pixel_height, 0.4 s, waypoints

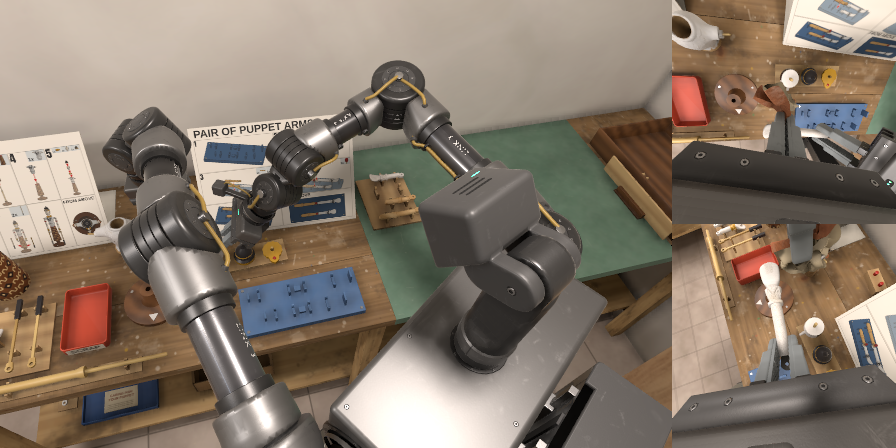R -205 826 573, -60 80 -2, -9 -4 100, 14. L -301 777 603, 14 99 7, 99 -14 8, 2. Base. Camera 1047, 4 80 60, 100 -5 0

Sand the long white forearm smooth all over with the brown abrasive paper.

R223239221500500500486 L155225267502500493498 B500500500
